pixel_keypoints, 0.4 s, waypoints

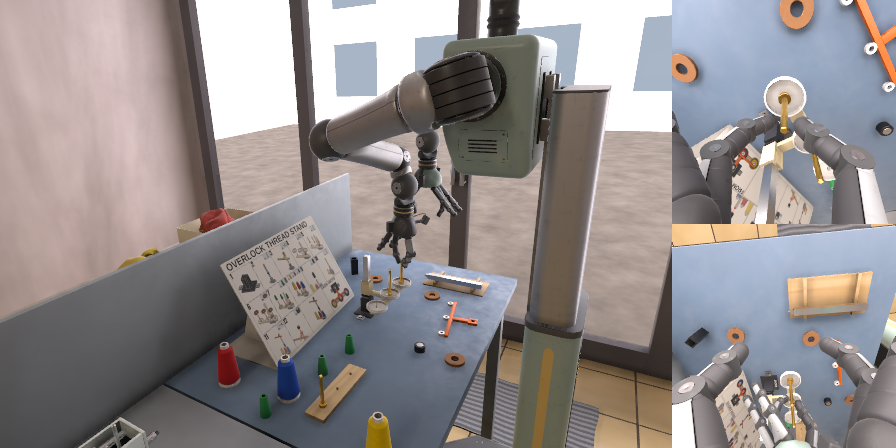R 305 -45 1468, 5 94 33, 85 13 -51, 69, tips 0 -44 145, 23 103 129, 0 43 147, -23 100 132. L 200 111 1328, 2 94 33, 40 30 -87, 17, tips 0 18 145, 23 -101 131, 0 -17 147, -23 -100 132. Base. Camera 701, -5 -94 -33

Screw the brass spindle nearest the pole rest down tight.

R590427500578476498601481502t500500500i500499500r500503497 L566497501567555504562550498t500498500i500498498m500503500r500496496 B500500500
